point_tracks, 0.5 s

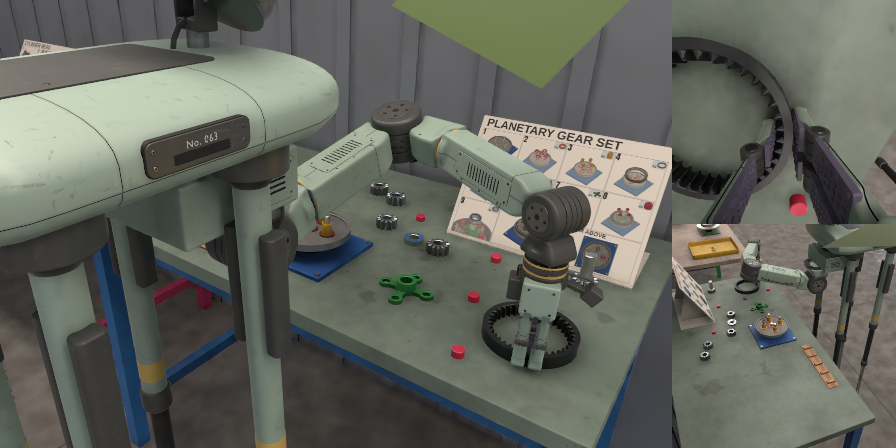R 307 205 903, -1 90 44, -35 41 -84, 16. Base. Camera 600, 1 -90 -44
0: (539.6, 287.4, 0.851)
1: (527.7, 344.7, 0.918)
2: (526.2, 358.1, 0.888)
base: (0.000, 0.000, 0.000)

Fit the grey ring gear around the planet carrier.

0: (540.7, 281.6, 0.852)
1: (527.8, 344.0, 0.909)
2: (527.1, 351.0, 0.892)
